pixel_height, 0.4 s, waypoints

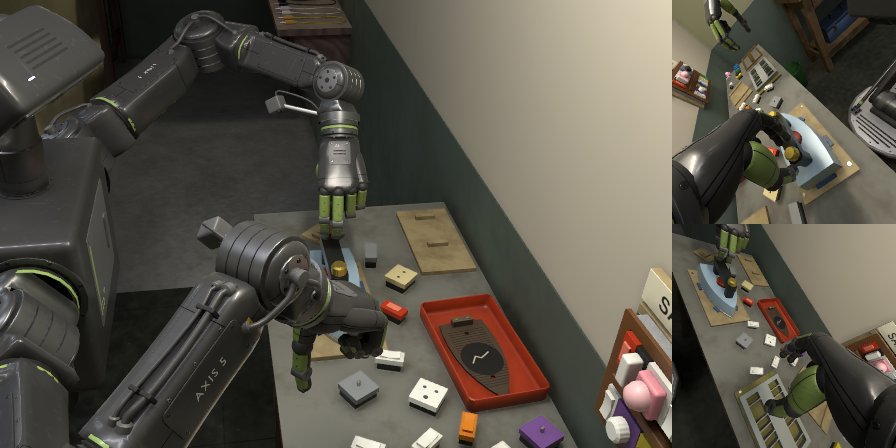R 11 570 590, 0 100 0, 72 0 70, 68, tips 15 5 125, 24 88 126, 6 88 126, -10 40 66, -21 39 59. L 6 646 988, 0 100 1, -6 -1 100, 37, tips 15 -21 124, 24 -73 125, 6 -73 125, -10 -40 66, -22 -40 59. Base. Camera 782, 1 55 84, 100 -3 0

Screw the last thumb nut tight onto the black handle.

R332361212500500500501t500499500i500500500m500501500r500500500l500500500 L328221136499417499501t500501500m500500500r500500500l501501501 B500500500
